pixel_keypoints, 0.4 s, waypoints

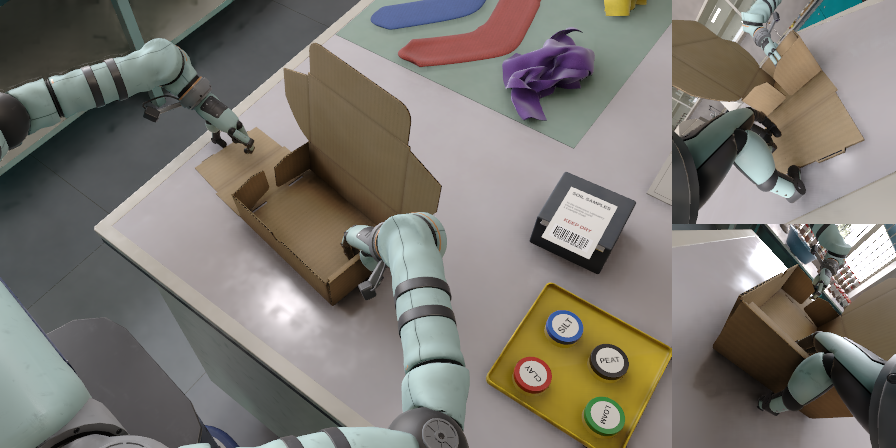R 43 67 1061, 5 57 82, -59 -65 48, 50, tips 13 4 104, 17 63 105, 4 69 105. L -187 -138 1232, 24 64 73, -84 -25 49, 30, tips 12 -9 91, 13 -68 91, 5 -37 63. Base. Camera 924, -6 -57 -82

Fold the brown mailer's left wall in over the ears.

R524500507540586504513540507t500500500i500506501m500502501 L367302491392378483409380481t501497499i500500500m500500500 B500500500
